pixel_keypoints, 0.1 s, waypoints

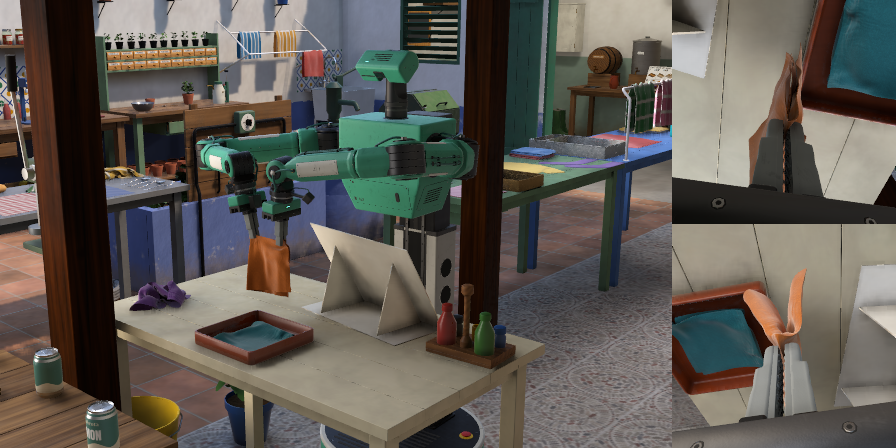R -241 30 2546, 19 98 8, 67 -19 72, 3. L -157 49 2472, -4 96 29, -67 19 -72, 3. Base. Camera 887, -1 -97 -24

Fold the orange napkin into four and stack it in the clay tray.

R409454502413515500422511503 L444463501440525499447522502
